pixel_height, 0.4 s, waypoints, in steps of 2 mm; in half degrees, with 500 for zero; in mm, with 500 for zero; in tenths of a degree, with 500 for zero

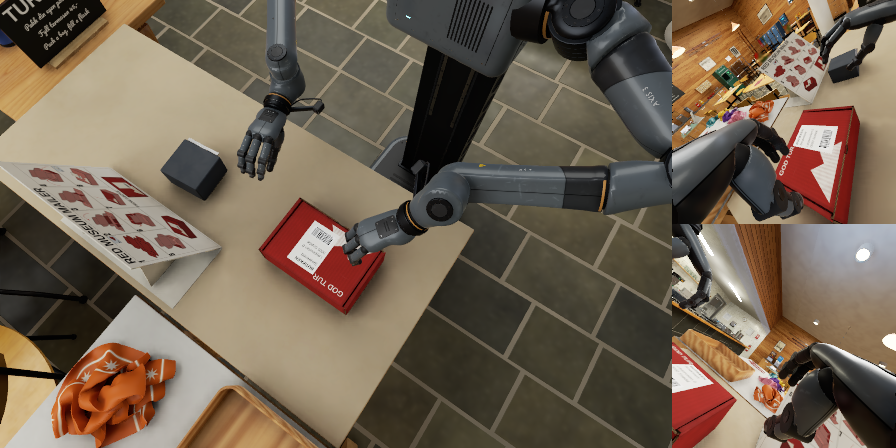R -200 840 454, -25 67 -70, -23 -74 -63, 54, tips 17 11 124, 27 82 125, 6 82 125, -16 82 121. L 39 827 270, -7 100 -2, 96 7 26, 53, tips 17 -12 123, 27 -82 125, 6 -81 125, -16 -82 121. Base. Camera 1821, -4 93 35, 100 4 0

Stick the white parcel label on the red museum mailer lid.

R263168490499501500499t500500500i500500500m500500500r500500500 L391251503499491502500t500500500i500500500m500500500r500501500 B499500500
